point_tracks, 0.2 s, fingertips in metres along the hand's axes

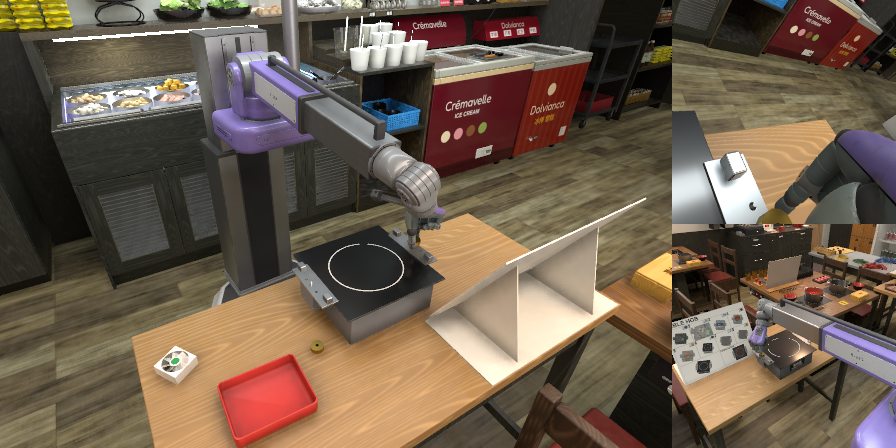R 189 36 964, -1 84 54, 44 -48 76, 8, tips 15 28 121, 16 68 123, 7 32 70, -7 29 65, -17 31 57. Base. Camera 668, 0 -84 -54
0: (420.1, 193.7, 0.899)
1: (412.4, 241.0, 0.954)
2: (415.7, 235.1, 0.975)
3 thumb: (0.015, 0.028, 0.121)
4 index: (0.016, 0.068, 0.123)
5 middle: (0.007, 0.032, 0.070)
6 ring: (-0.007, 0.029, 0.065)
7 little: (-0.017, 0.031, 0.057)
base: (0.000, 0.000, 0.000)

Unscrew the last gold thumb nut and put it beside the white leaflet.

0: (419.6, 193.6, 0.900)
1: (409.0, 240.1, 0.957)
2: (418.8, 235.9, 0.972)
3 thumb: (0.015, 0.025, 0.121)
4 index: (0.016, 0.072, 0.123)
6 ring: (-0.008, 0.029, 0.065)
7 little: (-0.017, 0.031, 0.058)
